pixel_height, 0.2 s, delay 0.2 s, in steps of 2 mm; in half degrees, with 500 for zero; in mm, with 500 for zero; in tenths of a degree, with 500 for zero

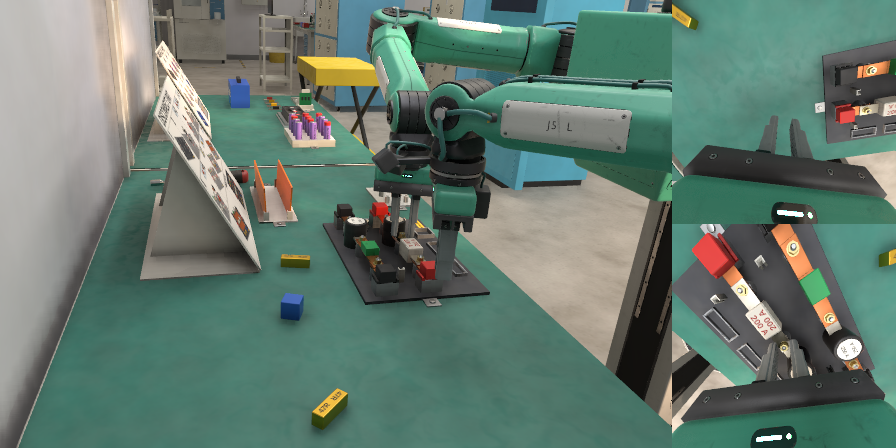R 136 376 916, 0 100 0, -98 0 19, 18. L 158 325 667, 0 100 0, 14 0 99, 18. Base. Camera 1229, 2 38 93, 100 -4 0

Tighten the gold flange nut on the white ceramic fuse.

R402228426500501500482 L443265452 B500500500
